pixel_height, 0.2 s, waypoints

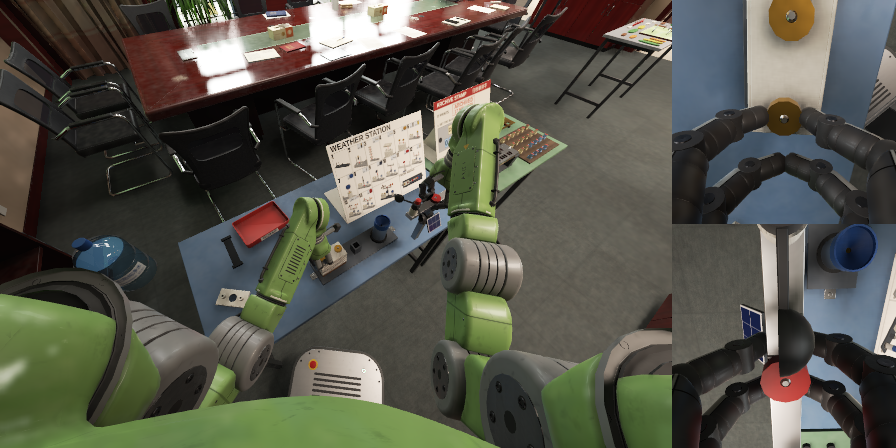R 299 526 442, 0 100 0, -55 0 84, 16, tips 18 -15 145, 18 17 145, -18 17 145, -18 -16 145. L -61 681 322, 0 100 0, 58 0 -81, 20, tips 18 17 147, 18 -18 147, -18 -4 142, -18 7 142. Base. Camera 799, 0 83 56, 100 0 0

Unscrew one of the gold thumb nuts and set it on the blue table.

R433200275500500500485t500537476i500446452m501447455r501551458 L317259119500500500485t500482493i500526489m500511495r500489495 B500500500
